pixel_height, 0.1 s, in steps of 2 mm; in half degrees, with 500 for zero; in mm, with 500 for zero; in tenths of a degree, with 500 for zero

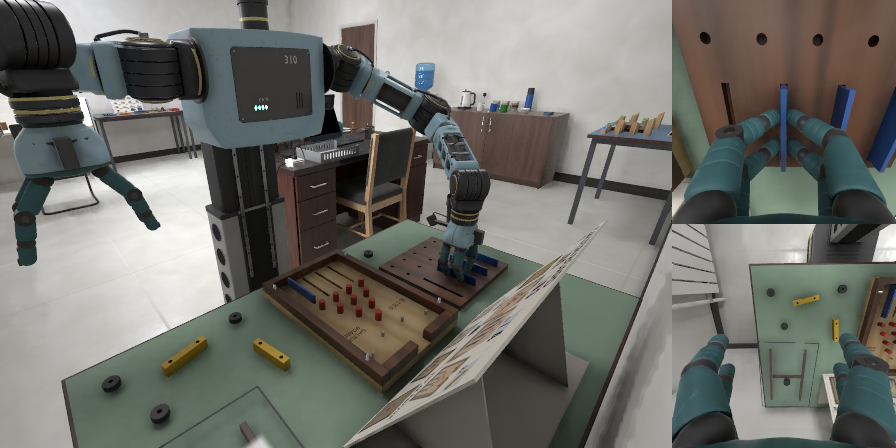R -317 177 383, 0 100 0, 74 0 67, 112, tips 19 -66 131, 19 66 131, -19 66 131, -19 -66 131. L 285 445 692, 0 100 0, 73 0 68, 3, tips 19 9 132, 19 -10 132, -19 -11 132, -19 10 131. Base. Camera 1256, -1 41 91, 100 2 0

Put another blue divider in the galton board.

R091230540500500500500i500500500r500500500 L455270406500500500497t500499499i500502498m500501500r500496500 B500500500
